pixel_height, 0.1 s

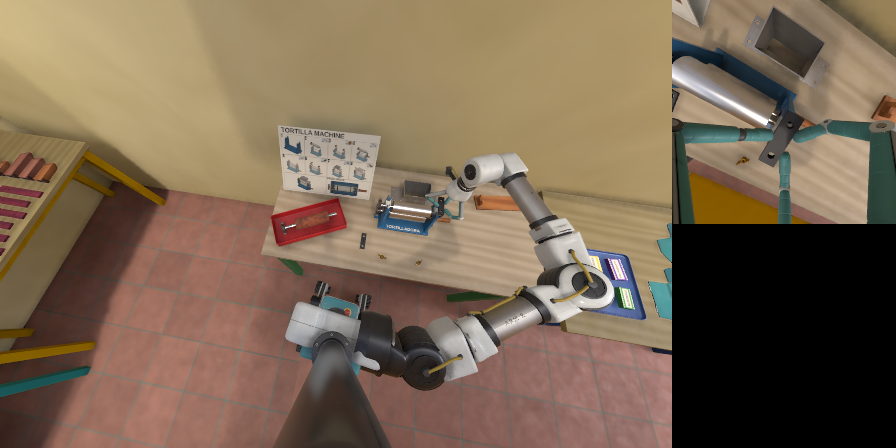R 428 848 395, 2 100 3, 99 -1 -16, 28, tips 0 -22 167, 16 11 166, -17 11 166. Base. Camera 1018, -1 93 36, 100 1 0

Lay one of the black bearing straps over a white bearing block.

R438209162498500496485t500504498i498496498m502497499 B500500500
